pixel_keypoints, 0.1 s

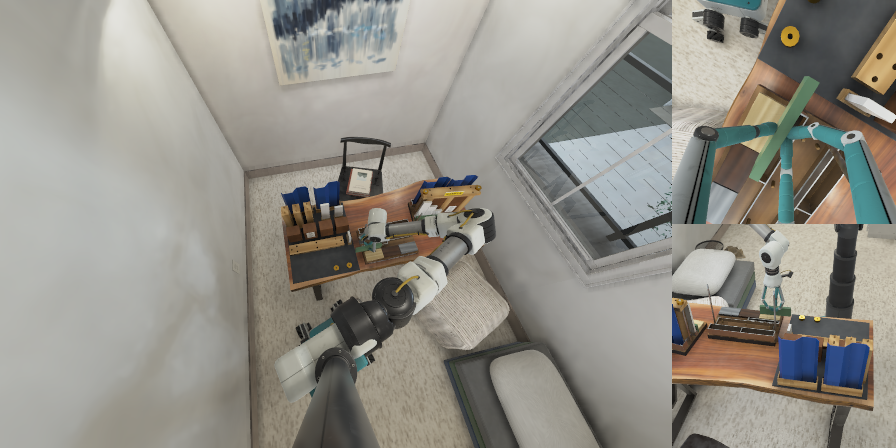R 179 119 1220, 0 49 87, -20 -86 48, 8, tips 0 -15 199, 5 6 197, -4 6 197. Base. Camera 2012, 0 -45 -89

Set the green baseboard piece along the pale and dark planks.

R543514514539529516539527509t500516495i490488495m511488494 B500500500
